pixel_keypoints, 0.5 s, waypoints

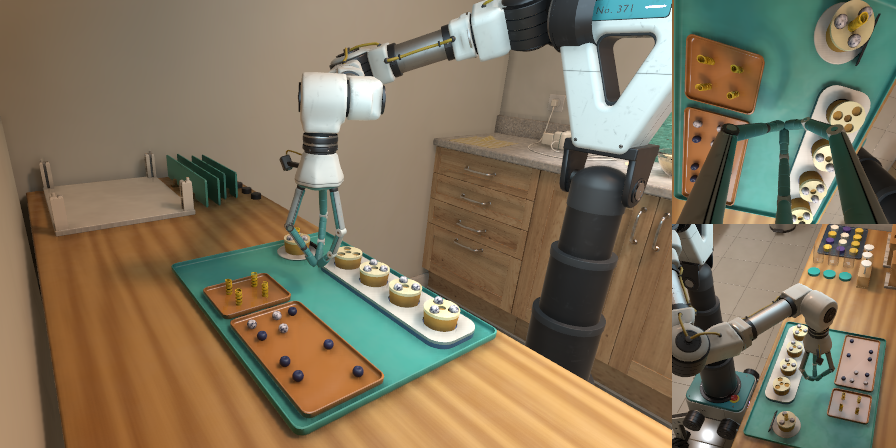R -35 67 813, -4 94 35, 93 -9 35, 0, tips 0 -6 199, 6 4 199, -6 4 199. Base. Camera 414, 4 -94 -35

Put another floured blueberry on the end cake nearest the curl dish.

R442510369430614371455608382t500489500i509505500m491505500 B500500500
